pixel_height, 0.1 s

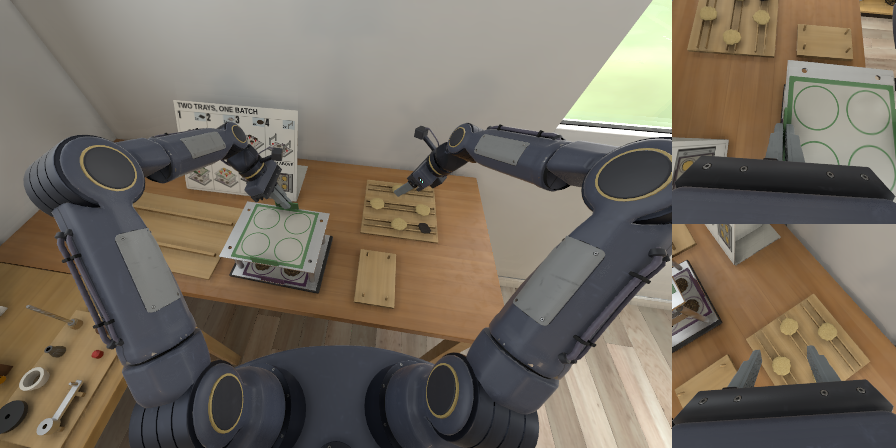R 201 544 545, -38 87 31, 64 0 77, 65. L -143 571 498, 49 87 -10, -19 0 -98, 3. Base. Camera 719, 0 80 60, 100 0 0

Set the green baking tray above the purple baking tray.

R405184174 L285204138499501501497 B500500500
